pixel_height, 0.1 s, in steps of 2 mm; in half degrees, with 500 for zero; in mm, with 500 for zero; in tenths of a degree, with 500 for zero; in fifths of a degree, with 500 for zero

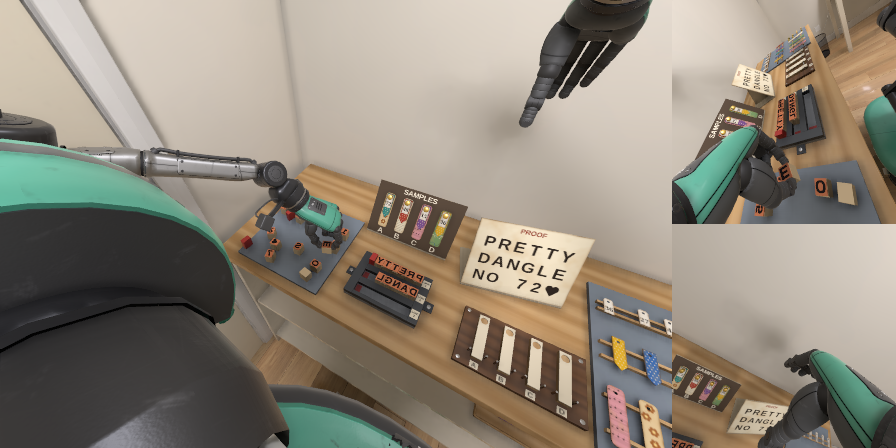R 281 165 376, 0 100 0, 60 0 80, 96, tips 15 -12 123, 21 106 124, 4 106 125, -13 107 122, -28 104 102. L -36 503 387, 1 100 2, -99 1 15, 9, tips 15 -29 124, 15 -63 125, 7 -44 63, -10 -41 56, -22 -41 51. Base. Head 37 46. Camera 1389, -2 74 67, 100 3 0

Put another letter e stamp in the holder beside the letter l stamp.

R536101612 L333247443504543500491t501487496i502513496m500499499r500500500l500500500 B500500500
